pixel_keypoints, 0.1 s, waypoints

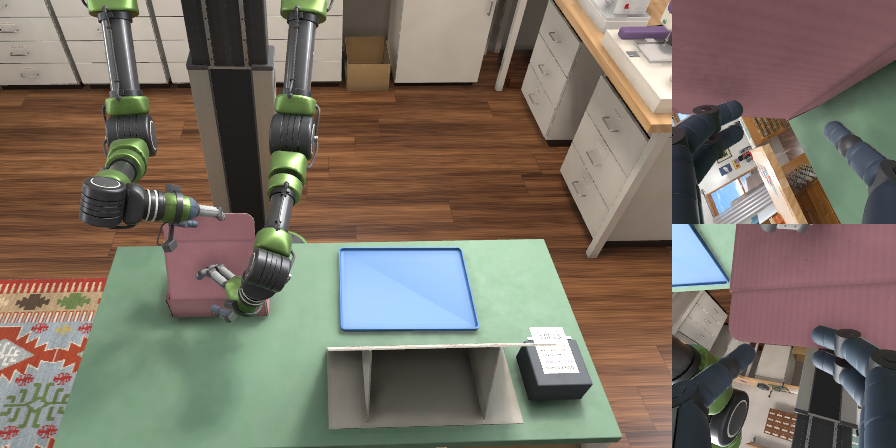R -281 -14 1129, 31 14 94, -95 6 31, 48, tips 0 -33 146, 12 32 147, -12 32 146. L -288 156 1204, -75 -1 66, 22 94 26, 69, tips 0 44 145, 12 -43 147, -12 -43 147. Base. Camera 1971, 1 -68 -74

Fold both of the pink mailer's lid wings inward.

R345469560390481554362484555t500499500i500500500m500499500 L408604505380620504370573505t500500500i500500500m500500500 B500500500
